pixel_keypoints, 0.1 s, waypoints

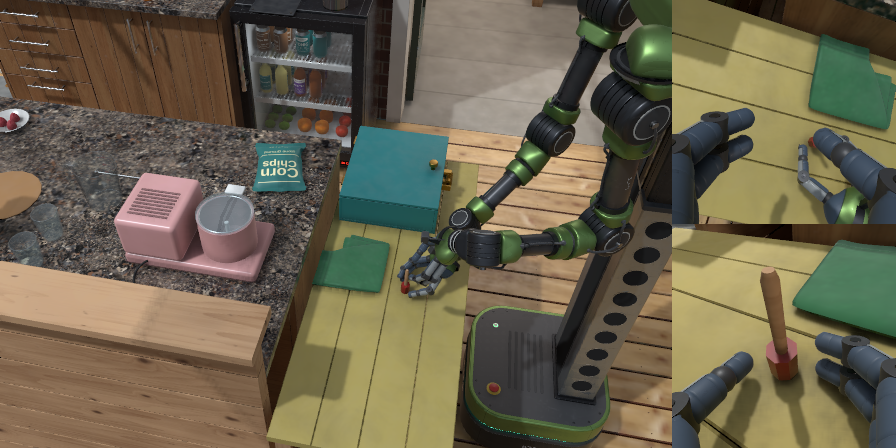R 205 170 1854, -83 54 14, -33 -67 66, 48, tips 0 -33 146, 12 32 146, -12 32 147. L 204 109 1646, -57 49 66, 5 -78 62, 46, tips 0 32 145, 12 -31 147, -12 -31 146. Base. Camera 1472, -1 -70 -72

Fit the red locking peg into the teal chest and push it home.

R607556501575600503567579498t500506500i500495501m500495500 L612530500579545502580581499t500500500i500499500m500499500 B500500500
